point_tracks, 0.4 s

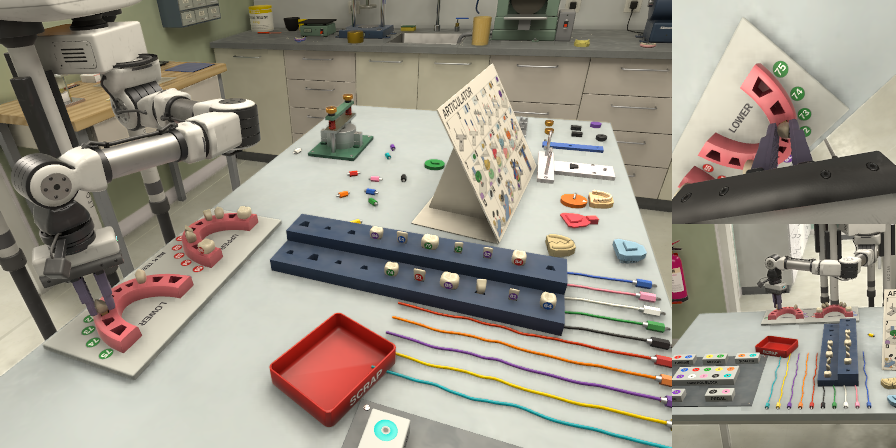R -384 130 736, 6 85 52, -87 30 -39, 16. Base. Camera 531, -5 -85 -52
0: (72.6, 241.9, 0.673)
1: (111.3, 298.8, 0.742)
2: (87.8, 306.9, 0.729)
base: (0.000, 0.000, 0.000)

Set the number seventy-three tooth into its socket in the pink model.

0: (74.9, 246.4, 0.676)
1: (108.1, 304.3, 0.743)
2: (95.1, 308.8, 0.735)
